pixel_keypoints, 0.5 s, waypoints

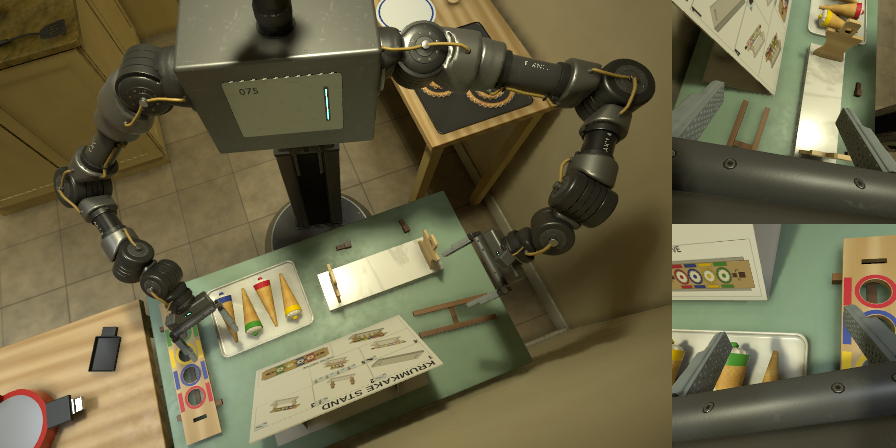R -310 299 1016, 49 81 32, -81 56 -18, 110. L 272 116 873, -64 50 58, -35 -87 36, 110. Base. Camera 1149, -3 -37 -93

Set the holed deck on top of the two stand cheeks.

R324631535368675528320702538 L670540501609538501636619501 B500500500
